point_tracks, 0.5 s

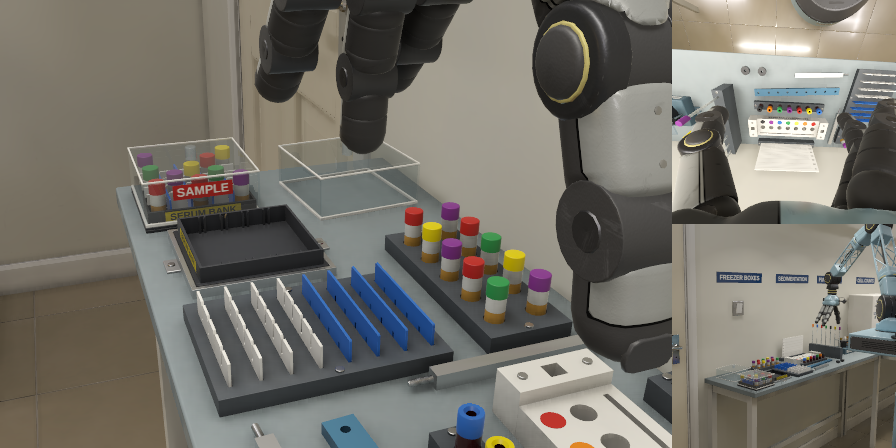R 43 -20 270, -1 91 41, -35 -38 85, 152, tips 0 -89 176, 30 121 161, 0 87 179, -30 121 161. Camera 370, 1 -91 -41
0: (488.5, -222.6, 0.221)
1: (619.6, 274.3, 0.196)
2: (363.1, 105.7, 0.343)
3: (0.000, -0.089, 0.176)
4: (0.030, 0.121, 0.161)
5: (0.000, 0.087, 0.179)
6: (-0.030, 0.121, 0.161)

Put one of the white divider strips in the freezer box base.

0: (405.6, -144.9, 0.282)
1: (350.3, 235.7, 0.260)
2: (419.1, 113.1, 0.401)
3: (0.000, -0.082, 0.175)
4: (0.030, 0.125, 0.157)
5: (0.000, 0.079, 0.178)
6: (-0.030, 0.125, 0.157)
